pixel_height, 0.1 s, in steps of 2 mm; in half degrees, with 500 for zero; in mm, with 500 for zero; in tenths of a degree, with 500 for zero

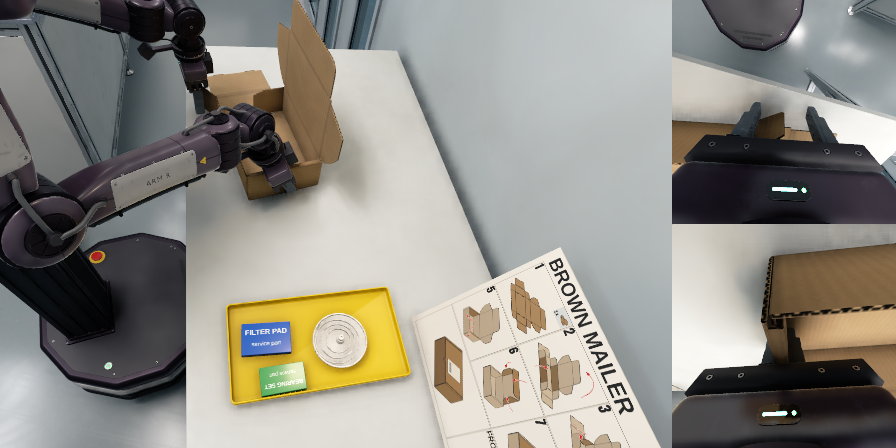R 10 718 565, 36 92 15, -39 0 92, 9. L -227 717 798, 0 100 0, -38 0 93, 65. Base. Camera 1589, 13 83 54, 99 -16 0

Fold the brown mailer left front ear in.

R287186432501500497497 L208092435500500500500 B500500500
